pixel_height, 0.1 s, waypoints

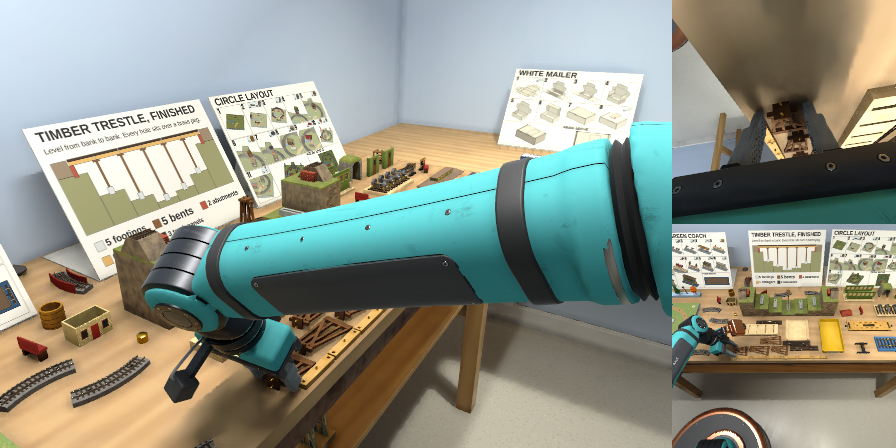R -81 427 527, 24 87 43, -88 0 48, 43. Base. Camera 445, 0 38 92, 100 1 0

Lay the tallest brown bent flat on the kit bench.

R274362033500500500499 B501500500
